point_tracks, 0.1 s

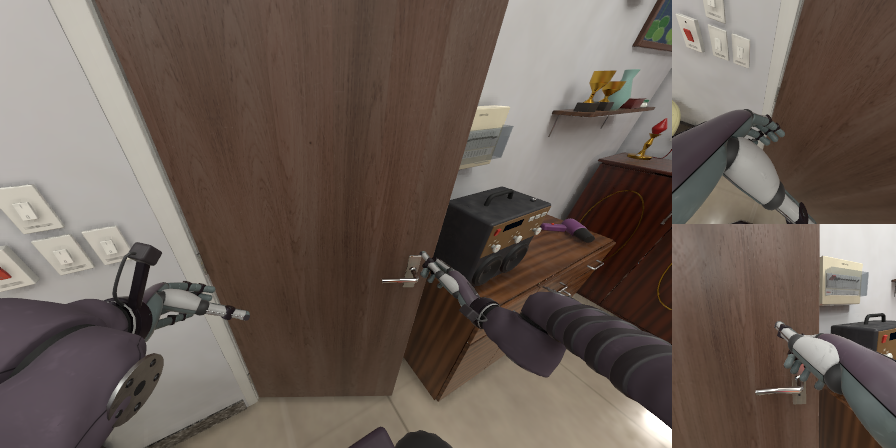R 224 174 605, -59 28 76, 29 -80 52, 0, tips 71 109 89, 22 80 119, 5 84 127, -13 77 120, -31 68 103. L -207 145 412, 55 31 77, 79 10 -61, 114, tips 15 24 137, 21 -109 141, 4 -109 141, -13 -110 136, -28 -111 118. Camera 1568, 0 -85 -53
0: (463.4, 284.5, 0.515)
1: (417.5, 291.0, 0.600)
2: (418.2, 284.0, 0.611)
3: (0.071, 0.109, 0.089)
4: (0.022, 0.080, 0.119)
5: (0.005, 0.084, 0.127)
6: (-0.013, 0.077, 0.120)
7: (-0.031, 0.068, 0.103)
10: (143.2, 298.6, 0.319)
11: (242.1, 314.6, 0.371)
12: (206.4, 291.4, 0.453)
13: (0.015, 0.024, 0.137)
14: (0.021, -0.109, 0.141)
15: (0.004, -0.109, 0.141)
16: (-0.013, -0.110, 0.136)
17: (-0.028, -0.111, 0.118)

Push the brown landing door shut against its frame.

0: (443.5, 278.9, 0.549)
1: (405.4, 286.1, 0.641)
2: (405.5, 279.0, 0.649)
3: (0.072, 0.109, 0.089)
4: (0.023, 0.080, 0.119)
6: (-0.013, 0.078, 0.121)
10: (143.1, 298.7, 0.319)
11: (242.0, 314.7, 0.371)
12: (206.3, 291.4, 0.453)
